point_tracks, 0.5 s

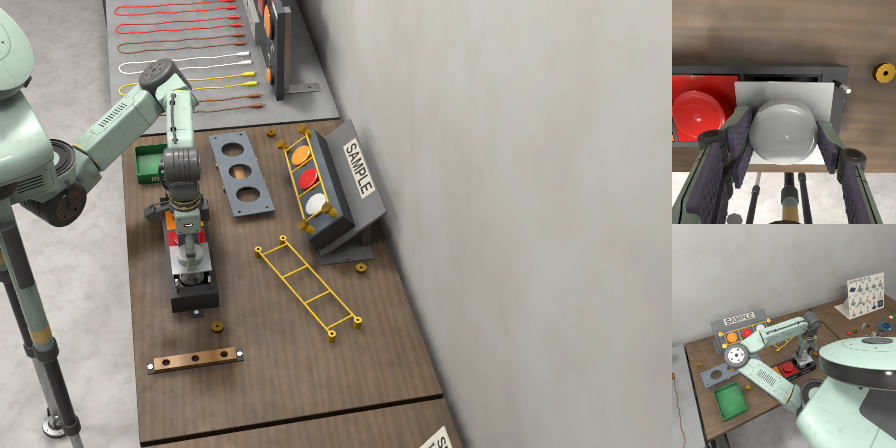R -319 60 1791, -6 72 69, 22 69 -69, 56. Base. Camera 1423, 6 -72 -70
0: (185.2, 210.4, 1.708)
1: (187.2, 238.2, 1.818)
2: (190.6, 262.9, 1.765)
base: (0.000, 0.000, 0.000)

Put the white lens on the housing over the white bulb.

0: (185.6, 216.0, 1.720)
1: (187.3, 244.2, 1.827)
2: (190.5, 267.0, 1.779)
